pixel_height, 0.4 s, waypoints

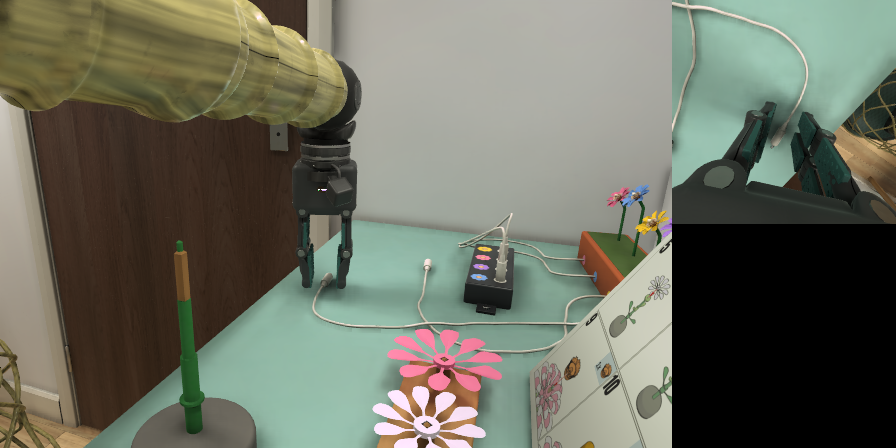R -11 252 614, 1 100 0, -100 1 3, 32. Camera 284, 1 29 96, 100 -2 0

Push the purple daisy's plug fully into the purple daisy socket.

R323279017500500500500
